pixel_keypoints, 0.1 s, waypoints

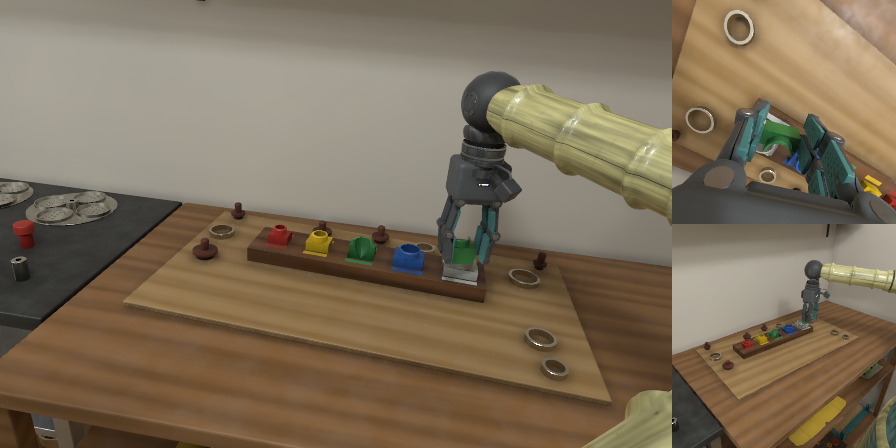R 208 37 782, -7 91 42, -100 -4 -8, 47. Base. Camera 461, 7 -90 -42

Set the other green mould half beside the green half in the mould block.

R577410540585515532549509544 B500500500
